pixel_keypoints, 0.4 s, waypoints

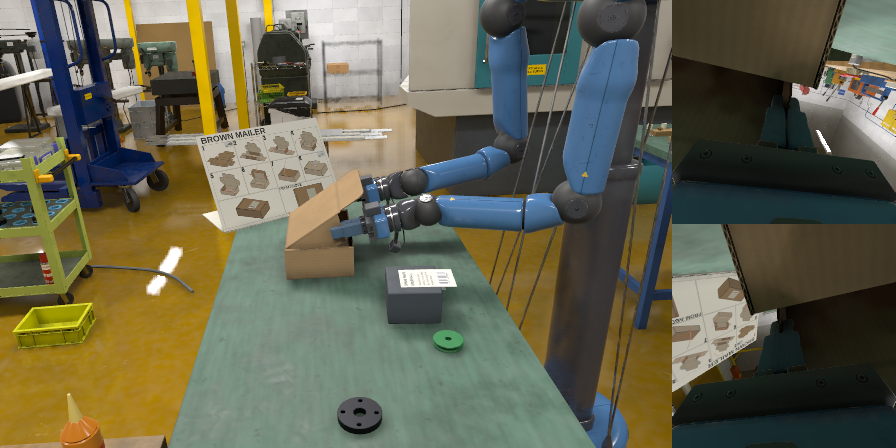R -4 -67 1468, -97 21 8, 0 34 -94, 2. L 0 17 1259, -97 23 5, 6 42 -90, 6. Base. Camera 616, -4 -92 -38

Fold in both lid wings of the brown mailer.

R539446501498459507497466495 L548491496500517493500507505 B500500500
